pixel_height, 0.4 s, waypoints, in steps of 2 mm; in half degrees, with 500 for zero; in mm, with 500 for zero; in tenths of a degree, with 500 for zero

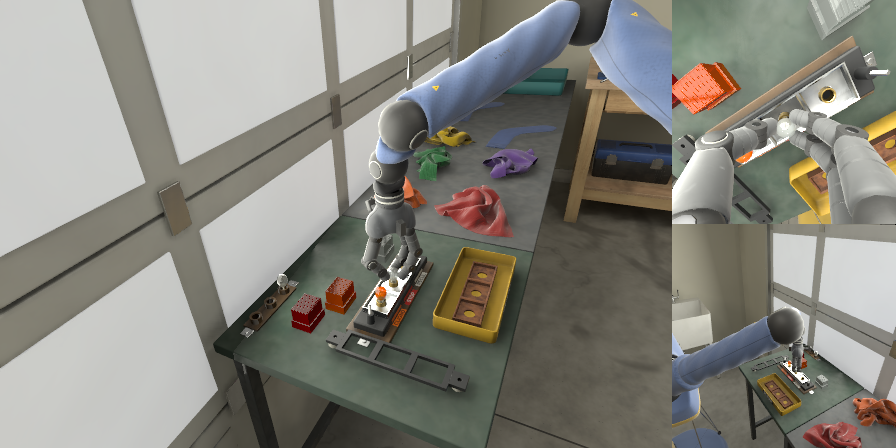R 77 592 769, 1 100 0, 90 -1 43, 13, tips 0 -19 175, 15 16 176, -15 18 177. Base. Camera 1465, -4 51 86, 100 9 0

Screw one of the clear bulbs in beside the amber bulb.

R391270437500535501487t500521491i500487495m500484494 B500500500
